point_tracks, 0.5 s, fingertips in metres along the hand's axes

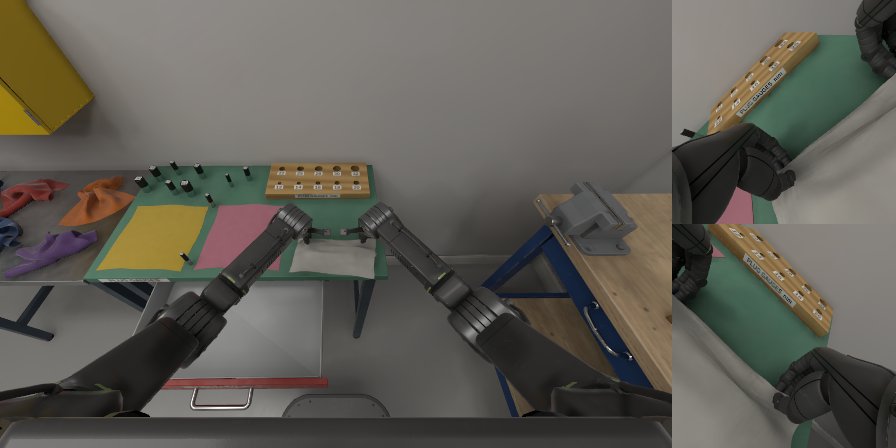R 84 50 798, 0 72 70, -1 -70 72, 2, tips 14 36 102, 18 49 104, 3 53 104, -11 50 102, -23 51 92. L -88 52 798, 0 72 70, 1 70 -72, 3, tips 13 -35 102, 17 -50 104, 3 -52 104, -11 -49 102, -23 -50 92. Base. Head 0 52. Camera 1496, 0 -61 -79
0: (365.0, 210.3, 0.715)
1: (362.1, 241.8, 0.791)
2: (361.5, 236.6, 0.806)
3 thumb: (0.014, 0.036, 0.102)
4 index: (0.018, 0.049, 0.104)
5 middle: (0.003, 0.053, 0.104)
6 ring: (-0.011, 0.050, 0.102)
7 little: (-0.023, 0.051, 0.092)
10: (303.4, 210.9, 0.714)
11: (306.3, 242.6, 0.790)
12: (306.9, 237.0, 0.806)
13 thumb: (0.013, -0.035, 0.102)
14 index: (0.017, -0.050, 0.104)
15 middle: (0.003, -0.052, 0.104)
16 ring: (-0.011, -0.049, 0.102)
17 little: (-0.023, -0.050, 0.092)
base: (0.000, 0.000, 0.000)
head: (0.000, 0.908)

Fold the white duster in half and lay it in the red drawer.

0: (365.0, 210.3, 0.715)
1: (362.3, 243.0, 0.787)
2: (361.4, 235.4, 0.810)
3 thumb: (0.013, 0.027, 0.104)
4 index: (0.017, 0.052, 0.105)
5 middle: (0.003, 0.051, 0.105)
6 ring: (-0.011, 0.052, 0.102)
7 little: (-0.023, 0.054, 0.092)
10: (303.4, 210.9, 0.714)
11: (306.4, 242.2, 0.791)
12: (306.8, 237.4, 0.805)
13 thumb: (0.013, -0.036, 0.102)
14 index: (0.017, -0.048, 0.104)
15 middle: (0.003, -0.050, 0.104)
16 ring: (-0.011, -0.048, 0.102)
head: (-0.002, 0.908)
